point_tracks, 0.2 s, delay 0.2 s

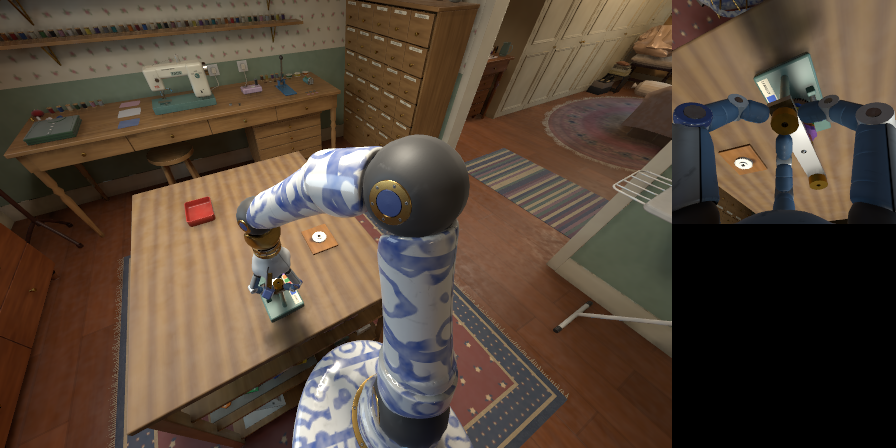R -148 158 661, 0 69 72, -92 -28 27, 32, tips 0 -24 132, 20 12 133, -20 12 133. Base. Camera 719, 0 -70 -72
0: (269.3, 256.0, 0.575)
1: (286.7, 287.1, 0.654)
2: (269.6, 280.3, 0.668)
3: (0.000, -0.024, 0.132)
4: (0.020, 0.012, 0.133)
5: (-0.020, 0.012, 0.133)
base: (0.000, 0.000, 0.000)

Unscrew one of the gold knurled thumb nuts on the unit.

0: (269.3, 255.9, 0.575)
1: (278.5, 292.7, 0.643)
2: (277.7, 275.4, 0.679)
4: (0.021, 0.012, 0.133)
5: (-0.021, 0.012, 0.133)
